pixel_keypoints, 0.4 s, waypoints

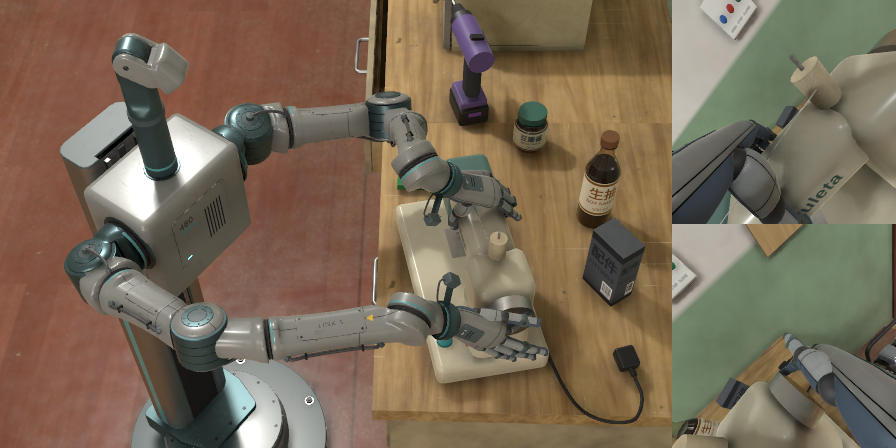R 300 137 1756, 51 -41 75, 73 67 -13, 1, tips 56 104 74, 21 89 123, 4 150 97, -17 141 93, -40 120 81. L 278 -5 1887, 16 52 84, -98 16 9, 92, tips 12 7 122, 19 -111 116, 3 -90 123, -13 -92 120, -29 -98 101. Camera 1721, -6 -63 -77

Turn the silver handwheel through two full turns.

R621659495646603495652612496t499500500i500486501m500500500r500500500l500500500 L647453504620508504672498506t503493502i503511505m500502500r500500500l500501501
